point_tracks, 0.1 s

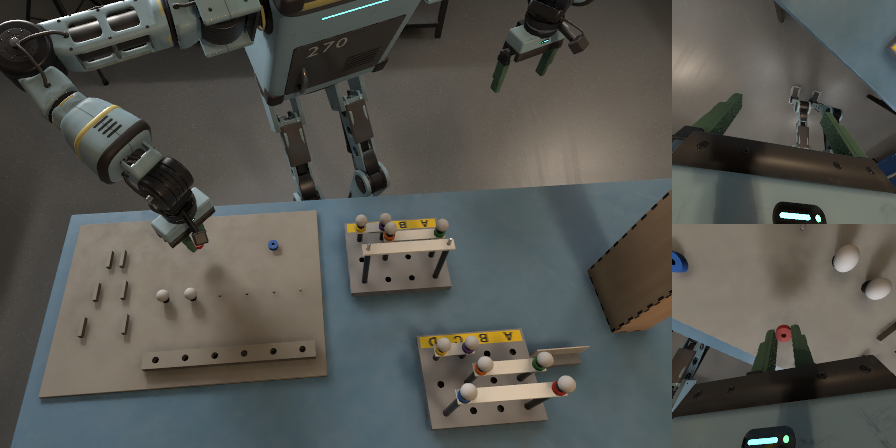R -295 37 997, 0 52 86, -64 66 -40, 21. L 394 -316 1013, 0 53 85, -90 37 -23, 110. Base. Camera 923, 0 -53 -85
0: (179.6, 209.7, 0.894)
1: (203.0, 233.9, 1.005)
2: (188.3, 246.9, 0.989)
10: (538.8, 26.9, 0.911)
11: (493.4, 85.2, 0.998)
12: (542.3, 67.2, 1.028)
base: (0.000, 0.000, 0.000)

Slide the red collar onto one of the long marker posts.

0: (200.7, 205.1, 0.867)
1: (218.6, 233.7, 0.974)
2: (211.3, 240.2, 0.966)
10: (539.0, 27.2, 0.911)
11: (493.5, 85.5, 0.998)
12: (542.4, 67.5, 1.028)
